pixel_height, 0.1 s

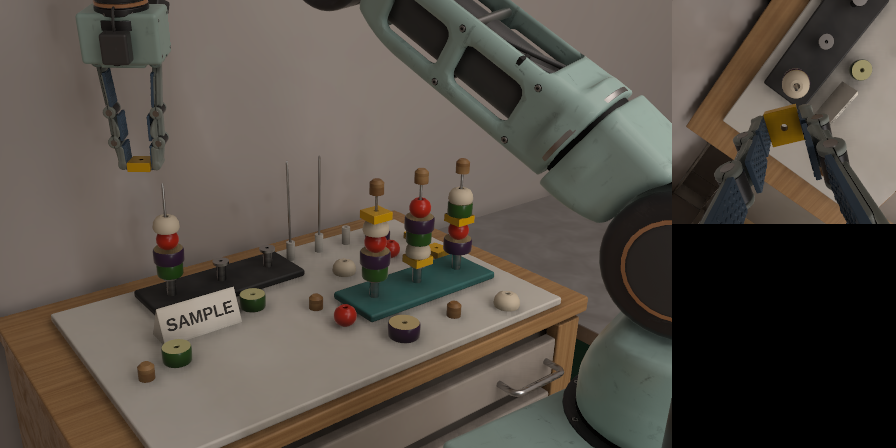R -253 276 933, 0 99 11, 100 0 -2, 29. Base. Camera 517, 0 37 93, 100 0 0

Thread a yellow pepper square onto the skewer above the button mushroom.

R143142250500481500496 B500500500
